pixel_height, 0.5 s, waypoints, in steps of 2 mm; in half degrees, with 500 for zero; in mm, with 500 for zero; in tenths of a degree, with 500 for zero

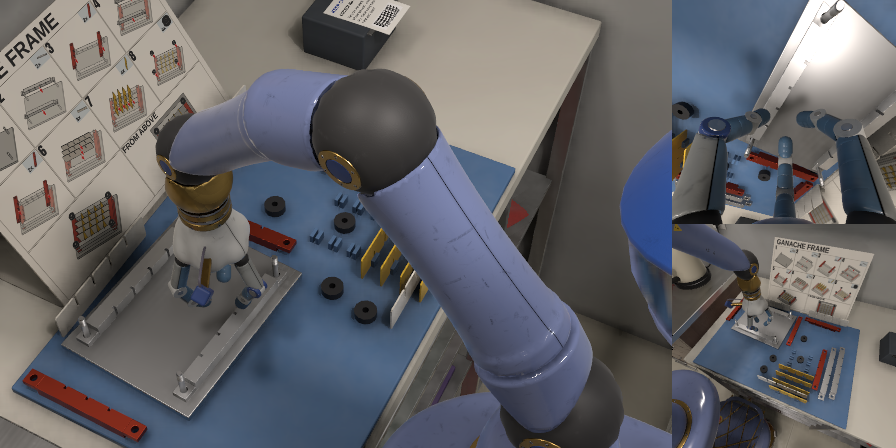R -155 1028 733, 3 100 0, -86 2 52, 34, tips 0 -27 147, 20 14 146, -19 14 145. Base. Camera 1912, -1 78 63, 100 2 0

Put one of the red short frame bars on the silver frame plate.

R219166446511499522504t500500500i504500501m497500500 B500500500
